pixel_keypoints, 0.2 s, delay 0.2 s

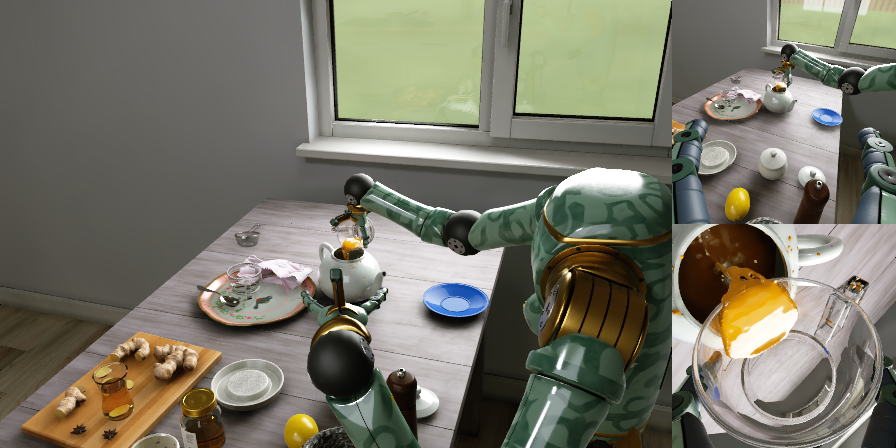R 47 17 1466, -2 52 86, -50 -74 44, 75, tips 0 -42 97, 0 44 96. L 10 89 795, 3 -30 95, 100 -5 -5, 83, tips 0 50 96, 0 -49 97. Camera 786, -5 -91 -41

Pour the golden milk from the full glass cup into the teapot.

R515479488528524502504490488t500546492i500436468 L505669500
